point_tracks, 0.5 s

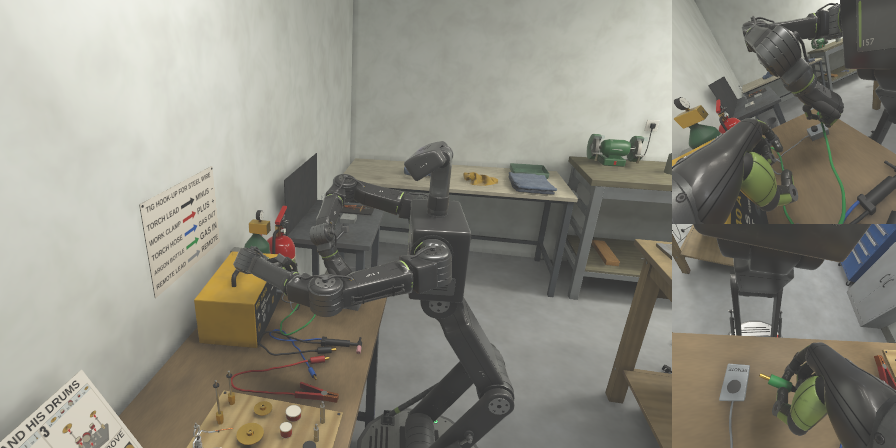R 21 224 1618, -8 72 69, 71 52 -47, 2, tips 18 34 106, 18 56 109, 6 45 62, -10 43 56, -22 42 51. L -140 197 1504, 40 79 47, -29 59 -75, 16, tips 17 -25 106, 17 -69 107, 7 -43 74, -10 -40 66, -21 -40 60. Base. Camera 947, 1 -92 -38
0: (344.0, 263.7, 1.535)
1: (338.7, 284.3, 1.623)
2: (343.0, 287.9, 1.613)
3: (0.018, 0.034, 0.106)
4: (0.018, 0.056, 0.109)
5: (0.006, 0.045, 0.062)
6: (-0.010, 0.043, 0.056)
7: (-0.022, 0.042, 0.051)
10: (275.7, 255.4, 1.448)
11: (290.4, 286.7, 1.490)
12: (294.4, 279.2, 1.517)
13: (0.017, -0.025, 0.106)
14: (0.017, -0.069, 0.107)
15: (0.007, -0.043, 0.074)
16: (-0.010, -0.040, 0.066)
17: (-0.021, -0.040, 0.060)
base: (0.000, 0.000, 0.000)

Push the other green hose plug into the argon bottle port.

0: (339.9, 243.1, 1.610)
1: (320.4, 261.5, 1.677)
2: (324.9, 264.4, 1.680)
3: (0.020, 0.055, 0.092)
4: (0.024, 0.031, 0.088)
10: (275.8, 255.4, 1.448)
11: (290.4, 286.7, 1.490)
12: (294.4, 279.1, 1.517)
13: (0.017, -0.025, 0.107)
15: (0.007, -0.044, 0.073)
17: (-0.022, -0.040, 0.059)
